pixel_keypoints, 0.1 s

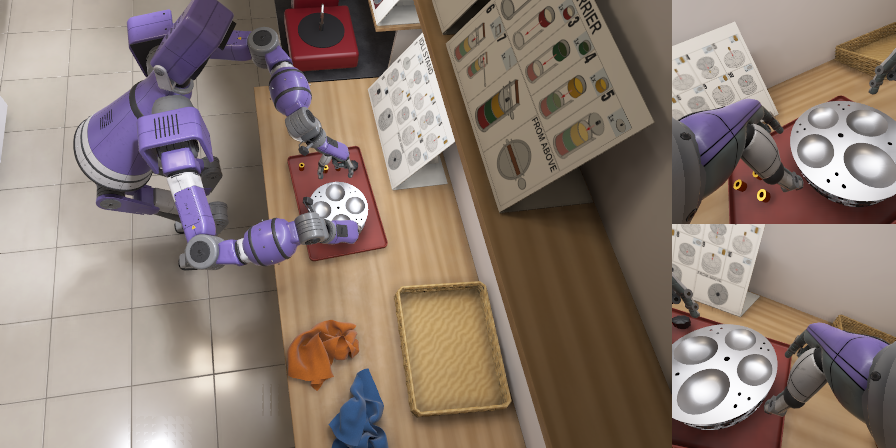R 17 26 1598, -9 17 98, 99 -5 10, 52, tips 15 1 124, 15 92 125, 6 44 75, -10 40 66. L -1 -152 1683, -3 67 74, -99 6 -9, 51, tips 15 -2 124, 15 -92 126, 6 -44 74, -10 -40 66. Base. Camera 1551, 7 -43 -90

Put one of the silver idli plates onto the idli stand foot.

R509504512491516511518514511i500500500m500500500r501500500 L500387510486431509511430509t500500500i500500500m500500500r500500500
